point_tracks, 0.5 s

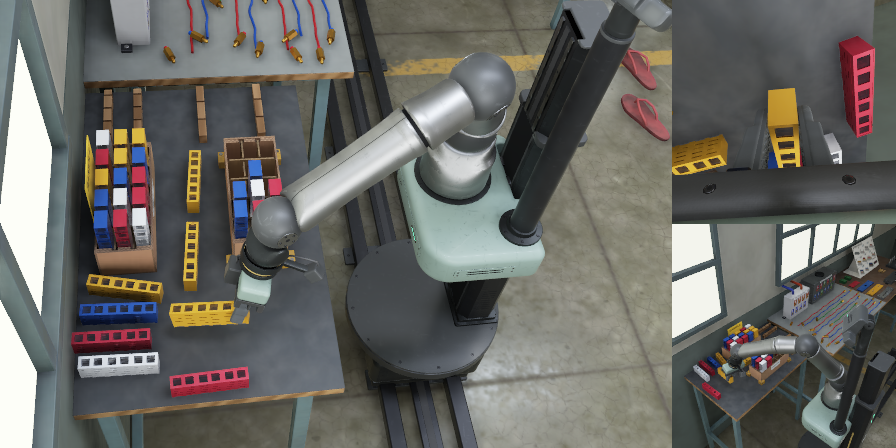R -163 143 1335, -34 65 68, -1 72 -69, 22. Base. Camera 2093, 9 -57 -81
0: (257.6, 264.1, 1.254)
1: (239.0, 298.4, 1.350)
2: (236.6, 318.4, 1.321)
base: (0.000, 0.000, 0.000)

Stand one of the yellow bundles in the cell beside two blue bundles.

0: (244.2, 209.2, 1.255)
1: (242.2, 259.1, 1.344)
2: (234.5, 272.4, 1.315)
